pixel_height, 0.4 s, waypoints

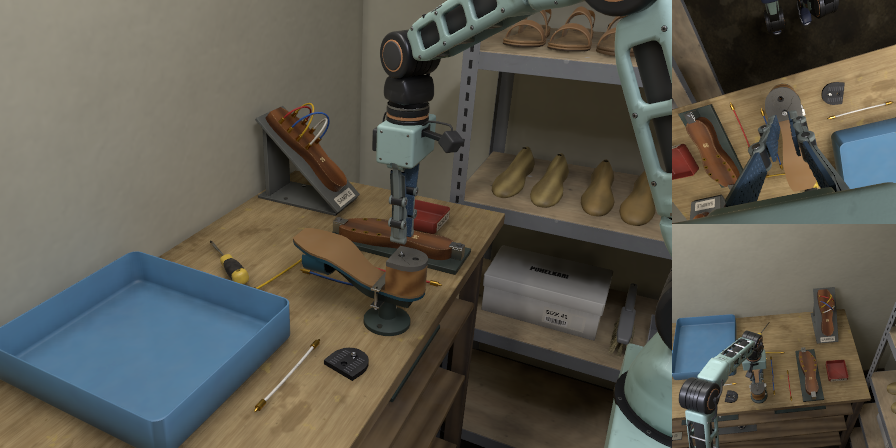R 109 463 906, 1 100 -1, -48 0 -88, 18. Base. Camera 657, 0 45 89, 100 0 0

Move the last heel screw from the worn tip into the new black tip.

R400245160501499500500
